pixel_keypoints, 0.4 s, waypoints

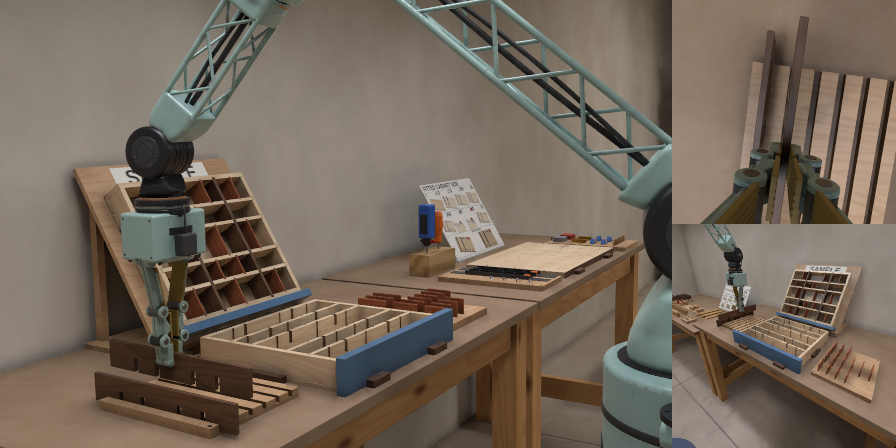R -284 216 1350, 2 99 13, 56 -11 82, 8. Camera 477, -2 -99 -12

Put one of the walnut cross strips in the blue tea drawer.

R348553523347656525355652520
